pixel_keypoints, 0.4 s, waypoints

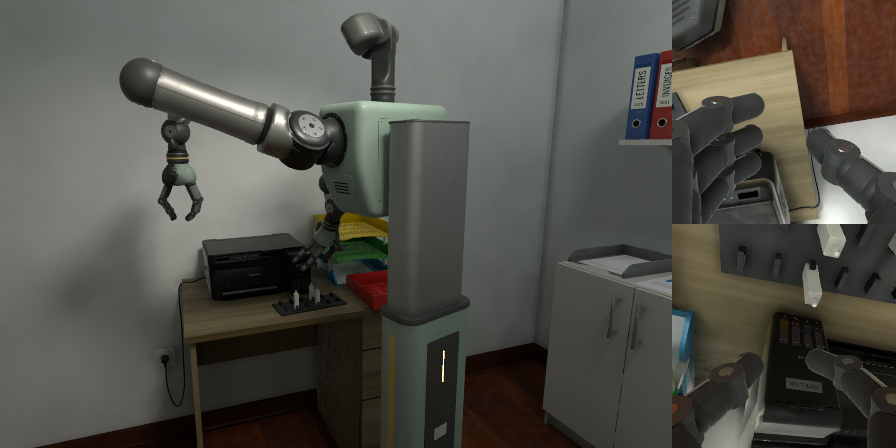R -55 132 1541, -24 83 51, -75 17 -64, 28, tips 0 -23 145, 23 99 132, 0 23 147, -23 103 129. L -444 -27 1226, 1 98 18, -100 3 -9, 29, tips 0 24 145, 23 -22 146, 0 -22 147, -23 -23 146. Base. Camera 582, -1 -98 -19

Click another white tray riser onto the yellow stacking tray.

R488545462489580470474583473t500499500i500504496m500500499r500499500 L343422500338485500355484500t500500500i500500500m500500500r500500500 B500500500
